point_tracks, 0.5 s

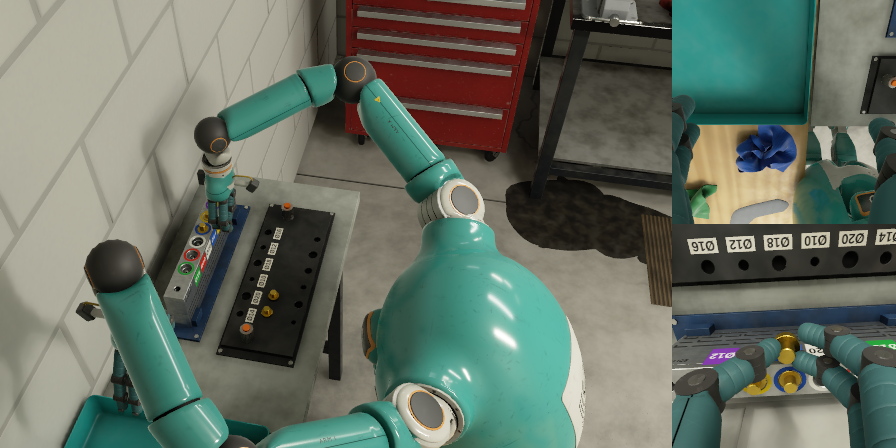R -238 -11 1582, 1 69 73, -19 71 -68, 9, tips 0 -11 145, 12 18 147, -12 13 145. L -286 212 1116, 0 67 74, 24 -72 65, 126, tips 0 75 145, 12 -74 147, -12 -74 147. Base. Camera 1305, -1 -67 -74
0: (218.9, 177.5, 1.495)
1: (227.6, 213.2, 1.592)
2: (223.7, 222.8, 1.572)
3: (0.000, -0.011, 0.145)
4: (0.012, 0.018, 0.147)
5: (-0.012, 0.013, 0.145)
10: (132.1, 316.5, 1.027)
11: (167.3, 322.7, 1.163)
12: (128.2, 403.3, 1.069)
13: (0.000, 0.075, 0.145)
14: (0.012, -0.074, 0.147)
15: (-0.012, -0.074, 0.147)
base: (0.000, 0.000, 0.000)

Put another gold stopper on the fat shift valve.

0: (188.8, 189.8, 1.478)
1: (198.6, 226.7, 1.572)
2: (195.6, 233.4, 1.559)
3: (0.000, -0.006, 0.142)
5: (-0.012, 0.006, 0.142)
10: (132.0, 316.8, 1.027)
11: (167.4, 322.9, 1.164)
12: (128.3, 403.6, 1.069)
